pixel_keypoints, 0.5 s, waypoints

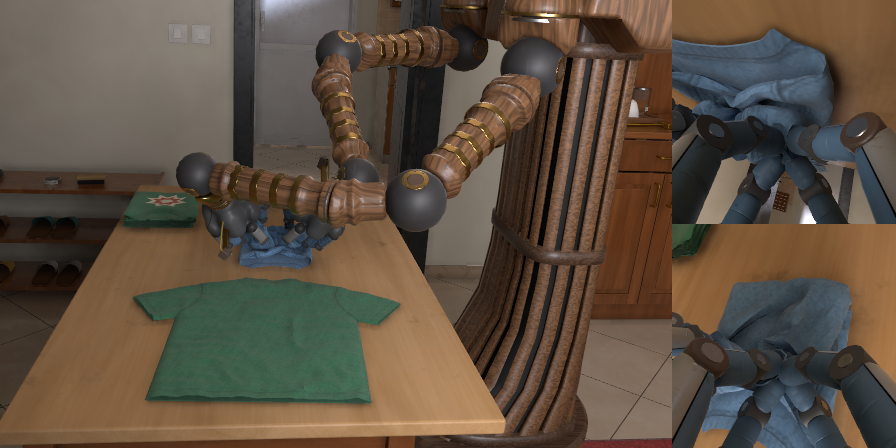R -93 21 1532, -48 38 79, 64 77 2, 8, tips 0 -16 175, 7 -1 172, 1 12 174, -12 0 174. L -186 18 1527, 27 40 88, -67 73 -13, 8, tips 0 16 175, 14 2 173, -1 -12 173, -13 0 173. Base. Camera 584, 5 -94 -33

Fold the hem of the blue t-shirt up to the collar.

R483481501455507501461517500t500516490i483500488m499478485r521500486 L396476501414514502420504501t500486492i479499486m501519487r520499487 B500500500
